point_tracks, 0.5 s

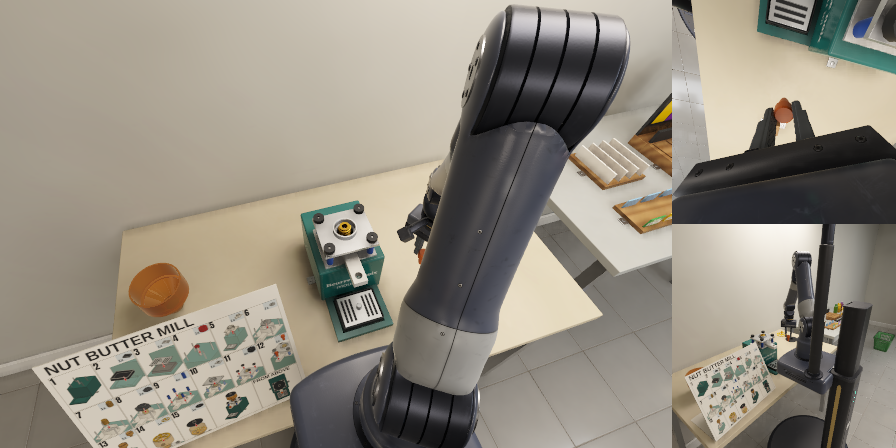R 207 68 775, 1 60 80, -74 -54 41, 24. Base. Head -17 53. Camera 850, 0 -61 -79
0: (435.5, 220.9, 0.679)
1: (431.6, 257.5, 0.766)
2: (415.7, 246.7, 0.784)
base: (0.000, 0.000, 0.000)
head: (-0.301, 0.919)

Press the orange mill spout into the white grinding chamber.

0: (384.7, 220.6, 0.622)
1: (384.5, 258.8, 0.711)
2: (372.0, 249.7, 0.725)
